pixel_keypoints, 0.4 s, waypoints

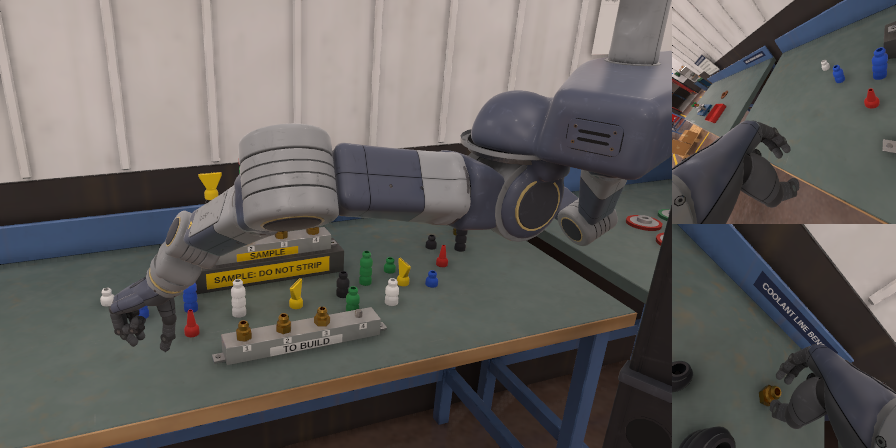R 352 -12 1705, 2 86 51, -43 -45 78, 30, tips 15 24 124, 24 68 126, 6 69 125, -10 40 66, -21 39 59. L -300 186 966, -3 92 40, 93 17 -34, 38, tips 15 -20 124, 23 -74 125, 6 -73 125, -10 -40 66, -21 -39 60. Base. Camera 1555, 2 -92 -40

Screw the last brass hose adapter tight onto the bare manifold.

R624445504625505507616496501t500506500i499490500m500494500r500500500l500500500 L307573500331677499299663501t501500500r500500499l500500500 B500500500
